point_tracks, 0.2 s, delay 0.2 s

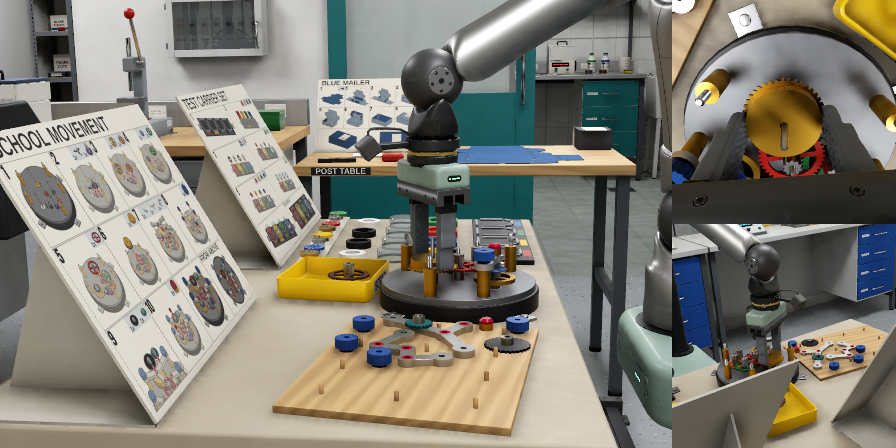R 124 40 1187, 2 98 19, -38 -17 91, 55. Base. Camera 337, -2 -98 -19
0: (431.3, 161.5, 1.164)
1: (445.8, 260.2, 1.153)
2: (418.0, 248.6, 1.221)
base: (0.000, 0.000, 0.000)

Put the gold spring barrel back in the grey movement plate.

0: (431.4, 162.3, 1.164)
1: (448.2, 262.0, 1.148)
2: (415.9, 248.5, 1.227)
